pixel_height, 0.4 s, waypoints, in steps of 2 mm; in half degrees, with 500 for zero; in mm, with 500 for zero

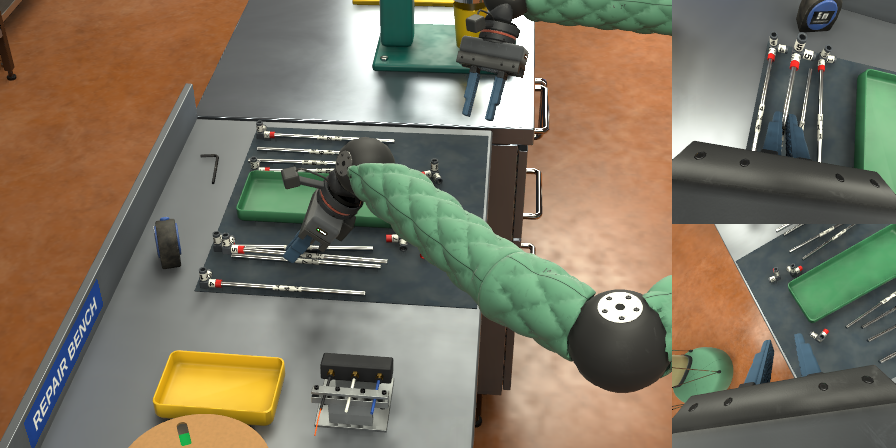R 203 967 1608, -28 78 -56, -90 0 44, 30. L -115 1054 1348, -57 81 11, 18 0 98, 7. Camera 1990, -3 60 80, 100 5 0

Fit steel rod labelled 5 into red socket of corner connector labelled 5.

R478110511 L291269450500495500493
